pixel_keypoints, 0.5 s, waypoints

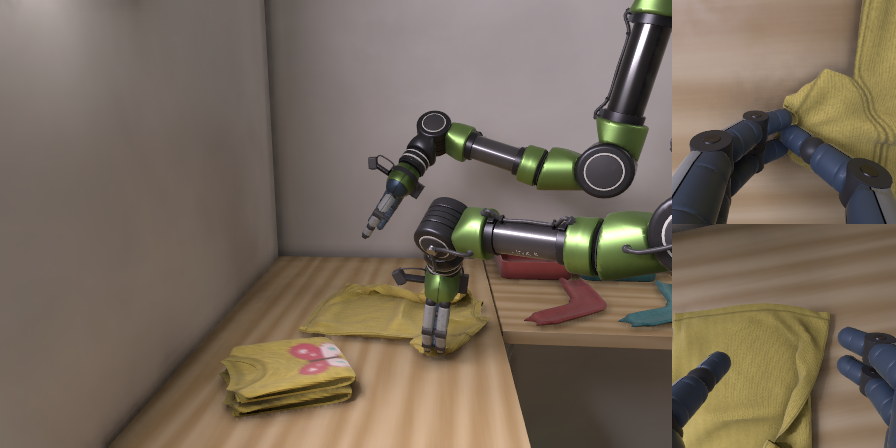R 79 4 1287, -49 80 34, 27 -23 94, 79, tips 0 -49 146, 12 47 147, -12 47 147. L 172 207 1043, -7 97 25, 31 -22 93, 0, tips 0 6 145, 12 -3 147, -12 -3 146. Base. Camera 467, -3 -97 -23

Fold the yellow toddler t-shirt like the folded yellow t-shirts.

R576440495543517504550504487t500512500i500488500m500488500 L605580500t500472482i500525485m500521487 B500500500
